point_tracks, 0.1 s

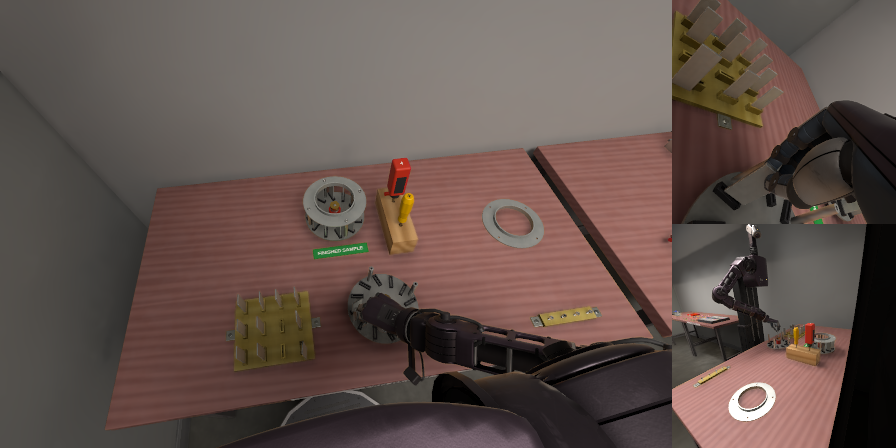R 73 210 690, -12 32 94, -85 -52 7, 0, tips 13 34 104, 20 44 105, 6 44 105, -9 36 47, -18 35 43. Base. Head -14 56. Camera 796, 0 -55 -83
0: (382.2, 315.0, 0.578)
1: (371.7, 320.0, 0.690)
2: (364.0, 315.1, 0.691)
3: (0.013, 0.034, 0.104)
4: (0.020, 0.044, 0.105)
5: (0.006, 0.044, 0.105)
6: (-0.009, 0.036, 0.047)
7: (-0.018, 0.035, 0.043)
base: (0.000, 0.000, 0.000)
head: (-0.236, 0.986)

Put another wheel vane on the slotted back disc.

0: (381.9, 316.3, 0.579)
1: (371.0, 319.6, 0.692)
2: (363.1, 314.7, 0.693)
3: (0.015, 0.047, 0.099)
4: (0.018, 0.037, 0.102)
5: (0.004, 0.038, 0.102)
